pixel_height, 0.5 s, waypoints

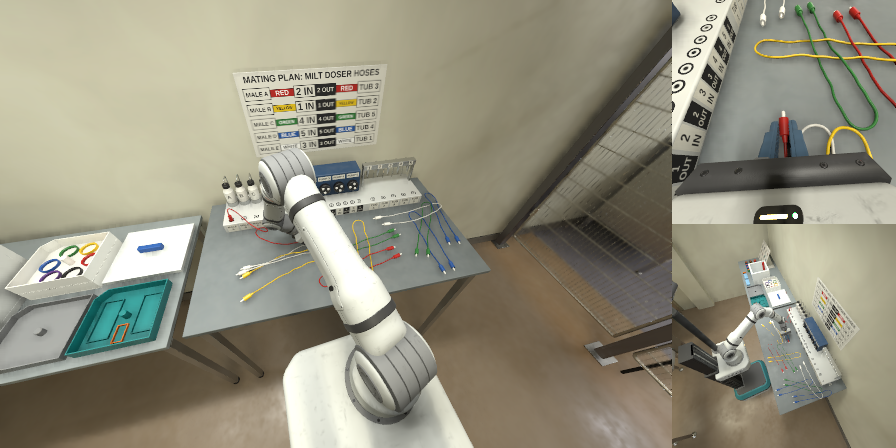R -72 732 610, 68 70 22, 30 1 -95, 13. Base. Head -17 47. Camera 747, 0 73 68, 100 0 0

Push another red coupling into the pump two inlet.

R317224082508531549487 B500500500 E500499
